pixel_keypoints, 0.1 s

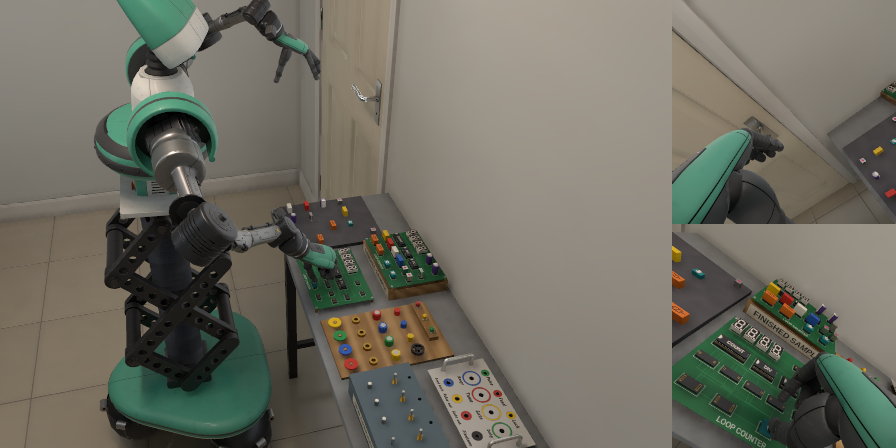R -39 140 1653, 0 76 65, 96 -18 22, 9, tips 15 30 124, 15 65 126, 7 43 74, -10 40 66, -21 39 60. L -114 -425 1816, -2 81 59, -96 14 -23, 96, tips 15 12 123, 21 -106 124, 4 -106 125, -13 -107 122, -28 -104 102. Base. Camera 1119, 2 -81 -59

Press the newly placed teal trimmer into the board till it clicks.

R485522501479575501493571502t503494502i500500500m500500500r500500499l500500499 L460219500441283500480278500 B500500500
